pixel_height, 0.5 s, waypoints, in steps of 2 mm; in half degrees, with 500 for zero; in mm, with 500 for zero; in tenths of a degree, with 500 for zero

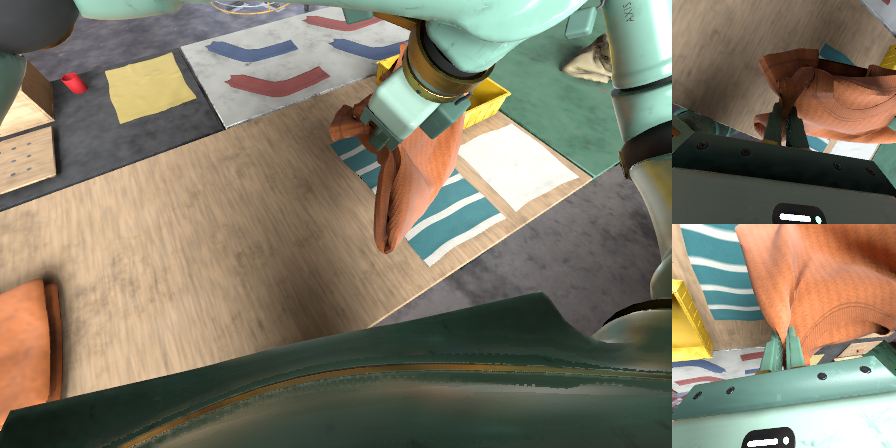R 187 237 431, -40 91 12, -57 -15 -81, 7. L 62 238 269, -20 91 35, 68 -13 73, 7. Base. Camera 1389, 0 87 49, 100 0 0

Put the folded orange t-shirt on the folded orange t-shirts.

R449065577500500500498 L381135576500500500498 B492535673
